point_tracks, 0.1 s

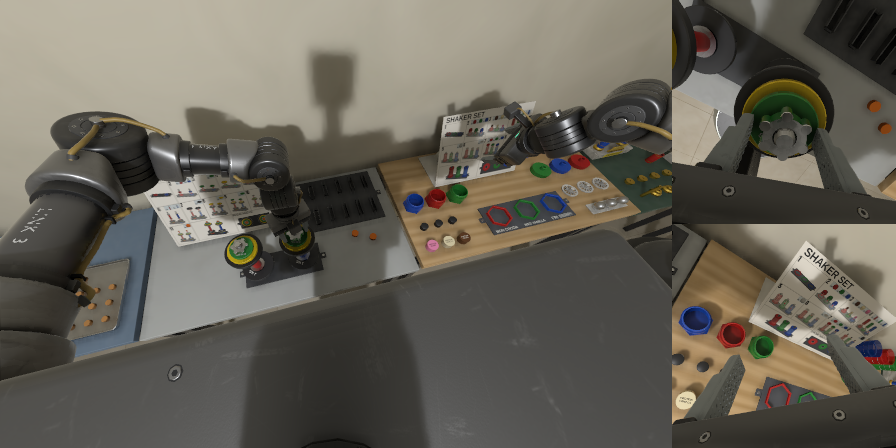R 462 -223 637, 9 -23 97, 55 -80 -24, 84. L -126 27 687, 0 47 88, 86 -45 24, 61. Base. Head -14 62. Camera 862, 0 -47 -88
0: (529.1, 138.7, 0.521)
1: (484.3, 160.3, 0.649)
2: (510.9, 127.9, 0.624)
10: (286.1, 211.9, 0.581)
11: (305.6, 225.9, 0.697)
12: (281.8, 238.1, 0.677)
base: (0.000, 0.000, 0.000)
head: (-0.241, 1.080)

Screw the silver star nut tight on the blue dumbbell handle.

0: (529.0, 138.7, 0.521)
1: (484.3, 160.4, 0.649)
2: (510.8, 127.9, 0.624)
10: (286.3, 212.0, 0.580)
11: (301.3, 221.9, 0.703)
12: (286.1, 242.5, 0.670)
